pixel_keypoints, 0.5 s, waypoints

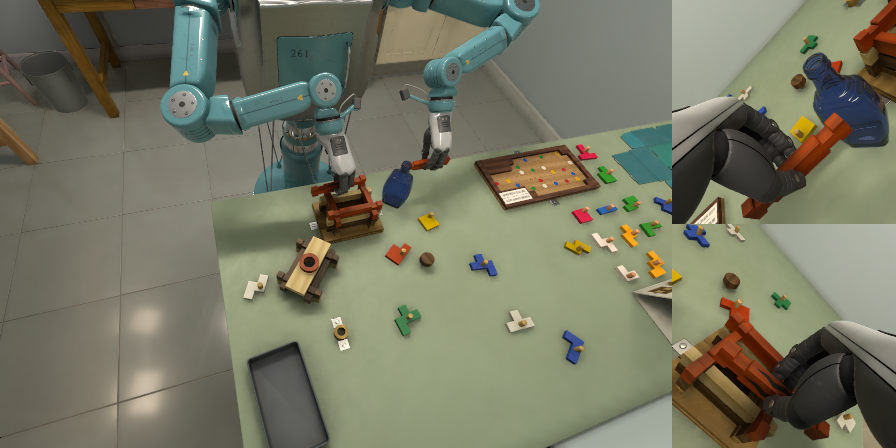R 8 -98 809, -10 53 85, 36 81 -46, 9, tips 15 34 124, 23 58 125, 6 58 125. L 249 -169 897, -9 53 84, -25 -83 50, 9, tips 16 -34 125, 24 -58 125, 7 -57 126. Base. Camera 761, 10 -52 -85

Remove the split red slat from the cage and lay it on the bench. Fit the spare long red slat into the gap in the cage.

R474401464470448466474456472t502515495i499492497m499493497 L601309357580368373584376377t500484495i499507498m499509496 B500500500
